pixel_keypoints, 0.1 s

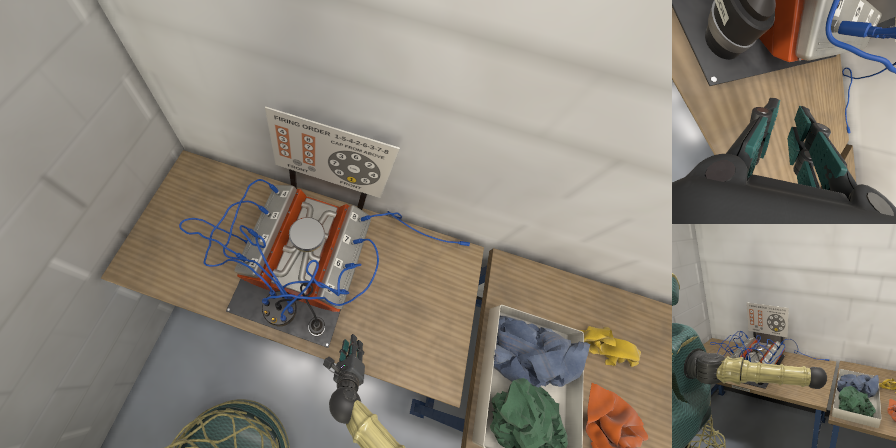R 55 404 1098, 13 -35 93, 73 -60 -33, 24. Base. Camera 1303, 6 -40 -91

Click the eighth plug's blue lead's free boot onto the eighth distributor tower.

R528706506527679508535668511 B500500500
